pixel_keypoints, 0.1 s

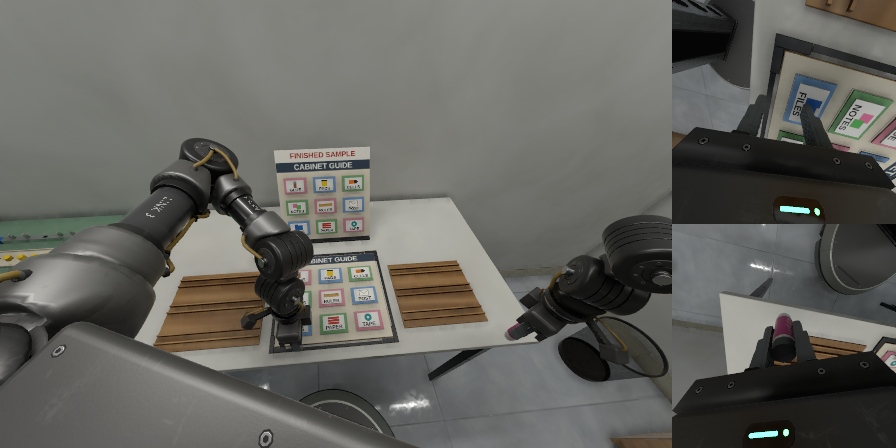R 417 237 509, 0 69 73, -88 35 -33, 25. L -96 283 576, 6 76 65, -8 -65 76, 49. Base. Head 16 47. Camera 638, 0 -68 -73

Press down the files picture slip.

R720621502685651493680658510 L451623489462639494460685482 B500500500
